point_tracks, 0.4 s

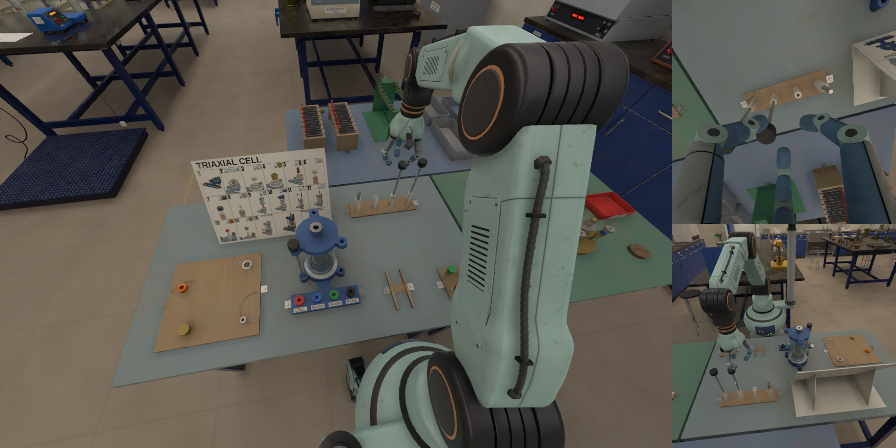R 194 -205 706, -1 57 82, -79 -50 34, 43, tips 0 -30 147, 25 14 147, -26 14 147. Base. Camera 718, 0 -57 -82
0: (407.1, 122.2, 0.608)
1: (405.6, 162.1, 0.695)
2: (387.9, 154.1, 0.717)
3: (0.000, -0.030, 0.147)
4: (0.025, 0.014, 0.147)
5: (-0.026, 0.014, 0.147)
base: (0.000, 0.000, 0.000)

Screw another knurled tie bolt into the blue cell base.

0: (414.7, 120.0, 0.633)
1: (413.3, 157.1, 0.725)
2: (394.1, 152.5, 0.737)
